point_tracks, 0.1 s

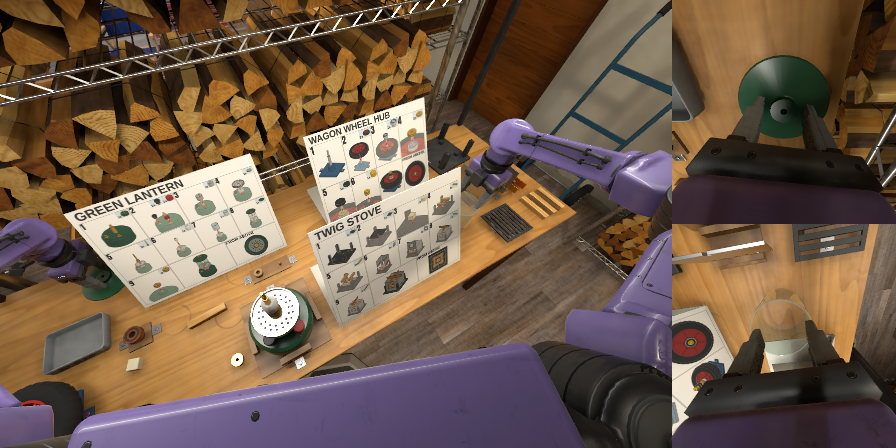R 404 -83 750, 0 54 84, 51 72 -47, 58. L -677 149 726, 0 55 83, -26 -80 54, 53. Base. Camera 715, 0 -55 -84
0: (491.2, 165.6, 0.649)
1: (460.6, 186.7, 0.768)
2: (480.6, 204.3, 0.731)
10: (62.4, 256.1, 0.626)
11: (103.1, 263.2, 0.745)
12: (97.0, 286.5, 0.706)
base: (0.000, 0.000, 0.000)

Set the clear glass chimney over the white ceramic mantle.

0: (491.3, 165.7, 0.649)
1: (460.7, 186.7, 0.768)
2: (480.7, 204.3, 0.732)
10: (63.5, 256.7, 0.628)
11: (103.8, 263.6, 0.748)
12: (97.9, 286.8, 0.709)
